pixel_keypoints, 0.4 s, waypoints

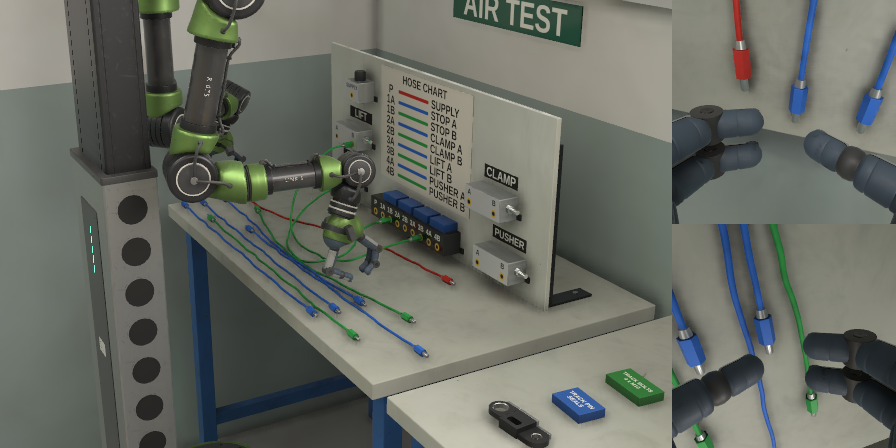R 49 114 2157, 30 88 37, 84 -43 34, 24, tips 0 -21 129, 12 20 131, -12 20 131. L -308 -128 2782, 13 83 54, -86 36 -35, 24, tips 0 21 130, 12 -20 131, -12 -20 130. Base. Camera 1776, -1 -94 -35

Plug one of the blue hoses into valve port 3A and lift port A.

R511529508513609507528600507t500500500i500500500m500501500 L381382504381444502397436503t500501500i500500500m500500500 B500500500
